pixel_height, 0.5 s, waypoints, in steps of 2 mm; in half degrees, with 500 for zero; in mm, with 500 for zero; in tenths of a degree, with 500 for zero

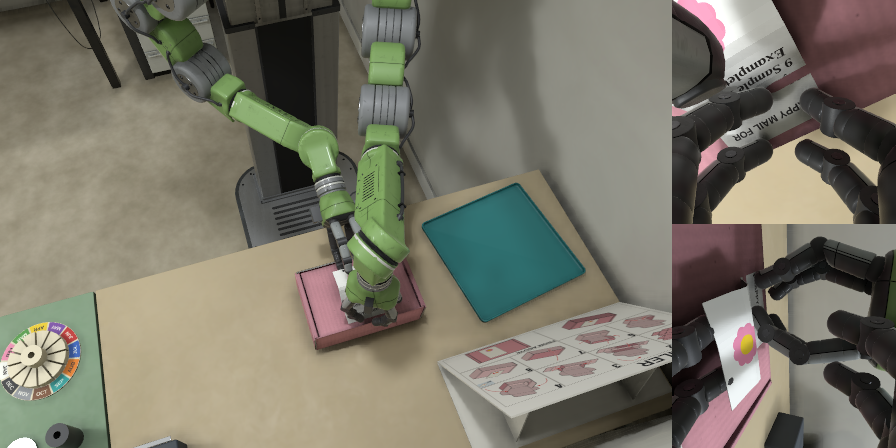R 43 919 412, 29 31 -91, 9 -95 -30, 64, tips 18 -46 144, 18 34 147, -18 34 147, -18 -42 144. L 73 957 336, 1 100 -5, 97 -2 -23, 15, tips 19 17 147, 18 -15 146, -18 -15 146, -18 16 147. Base. Camera 1826, 1 88 48, 100 -1 0

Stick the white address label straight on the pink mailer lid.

R354265453498500500483t501510501i500487497m500487497r500514501 L369310432500500500506t499500500i500495502m500495502r500500501 B500500500
